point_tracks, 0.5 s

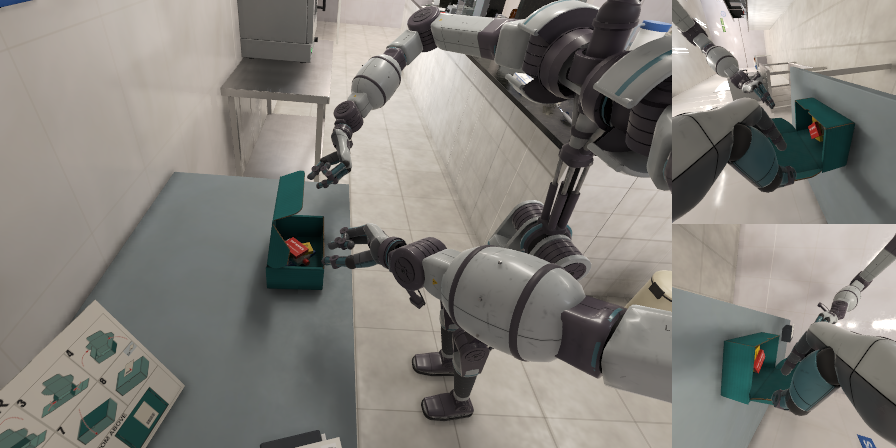R -59 -141 1144, -77 63 -8, 53 57 -63, 17, tips 21 32 154, 23 84 155, 8 54 93. L -7 66 848, -88 22 42, -22 60 -77, 18, tips 22 -32 153, 23 -85 155, 9 -54 93. Base. Camera 1575, 8 -77 -63
0: (345.5, 154.8, 1.154)
1: (313.5, 175.4, 1.156)
2: (319.3, 181.1, 1.133)
3: (0.021, 0.032, 0.154)
4: (0.023, 0.084, 0.155)
5: (0.008, 0.054, 0.093)
10: (379.6, 241.0, 0.797)
11: (330.0, 256.4, 0.834)
12: (333.6, 245.8, 0.863)
13: (0.022, -0.032, 0.153)
14: (0.023, -0.085, 0.155)
15: (0.009, -0.054, 0.093)
base: (0.000, 0.000, 0.000)

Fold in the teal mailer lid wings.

0: (345.6, 154.8, 1.154)
1: (313.5, 175.4, 1.156)
2: (319.4, 181.2, 1.133)
10: (375.7, 244.2, 0.796)
11: (326.5, 258.1, 0.837)
12: (331.0, 247.7, 0.865)
13: (0.022, -0.032, 0.154)
